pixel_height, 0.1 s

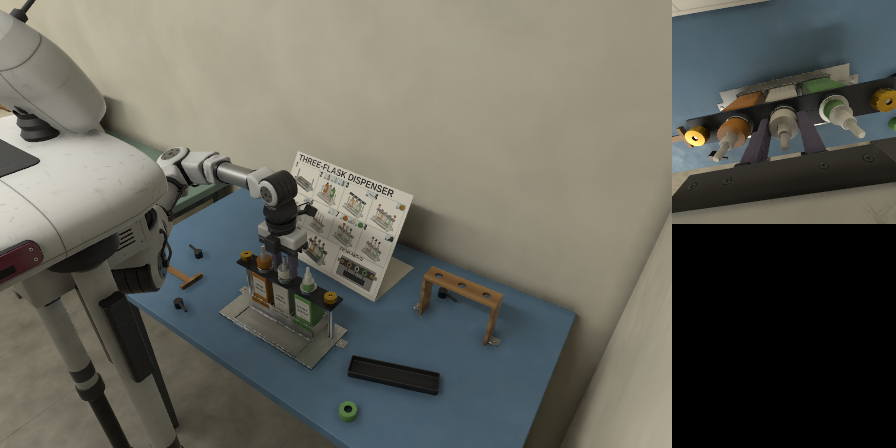R -129 698 847, 0 100 0, 82 1 -58, 37. Base. Camera 852, -1 56 83, 100 1 0

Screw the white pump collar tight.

R285269155499557500496 B500500500
